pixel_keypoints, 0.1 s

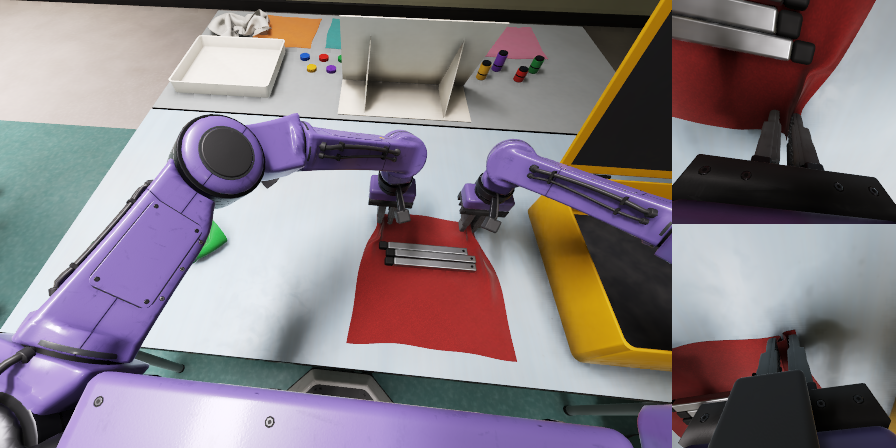R 316 2 713, 0 54 84, 99 9 -6, 14. L 120 -18 726, 0 54 84, -99 -9 6, 14. Base. Head 6 57. Camera 614, 0 -54 -84

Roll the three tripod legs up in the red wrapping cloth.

R648454508622500506633502506 L559442505545489504556491504 B500500500 E499499
